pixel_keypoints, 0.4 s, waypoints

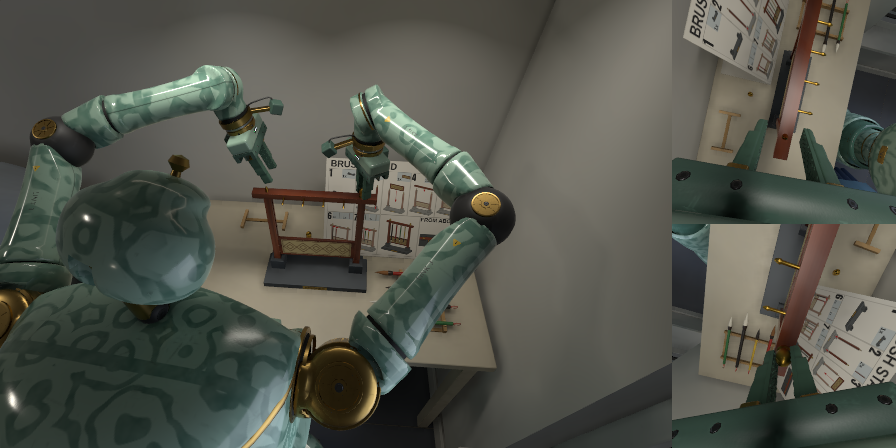R 65 -78 822, -1 66 75, -44 -68 59, 17. L -155 -122 806, 33 64 69, -6 75 -66, 40. Base. Camera 893, 2 -67 -74

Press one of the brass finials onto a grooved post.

R531384495528451501525443490 L406355499
